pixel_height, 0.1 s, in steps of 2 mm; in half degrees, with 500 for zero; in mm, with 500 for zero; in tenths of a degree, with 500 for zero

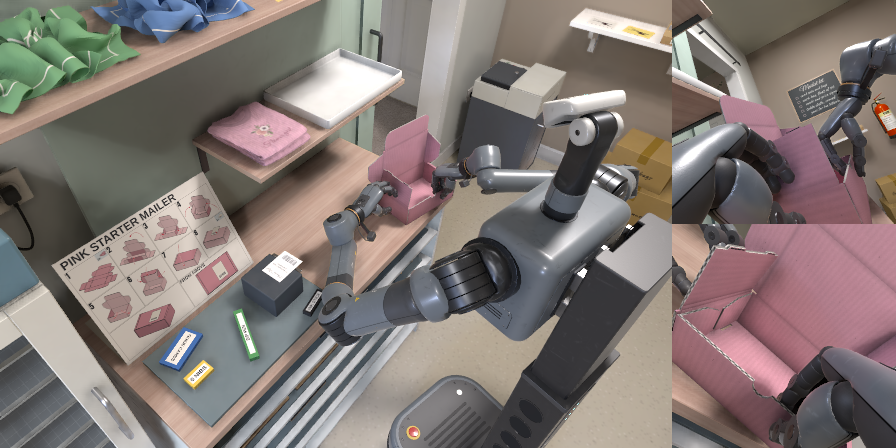R 337 1022 1163, -4 100 2, -70 -4 71, 0, tips 17 38 123, 24 52 124, 6 52 124, -13 50 121. L 168 993 1094, 62 60 50, -25 76 -60, 30, tips 17 -24 124, 26 -70 125, 6 -70 124, -15 -71 121. Base. Camera 1933, 0 71 71, 100 0 0

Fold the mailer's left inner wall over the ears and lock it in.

R439195452499500500500t504528487i499482491m500496498r500496498 L392199468511510509501t500500500i500500500m500500500r500500500
